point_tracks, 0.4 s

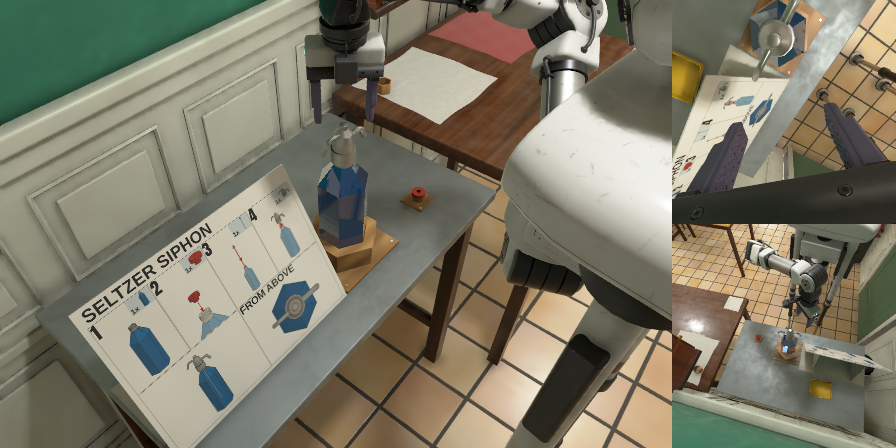R 12 -174 839, 0 70 72, 100 -5 4, 70. Base. Camera 1632, -1 -70 -72
0: (343.3, 39.7, 0.753)
1: (314.1, 113.2, 0.837)
2: (371.4, 110.8, 0.840)
base: (0.000, 0.000, 0.000)

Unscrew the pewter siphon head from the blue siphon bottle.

0: (347.1, 33.2, 0.801)
1: (326.4, 92.3, 0.908)
2: (367.9, 111.9, 0.867)
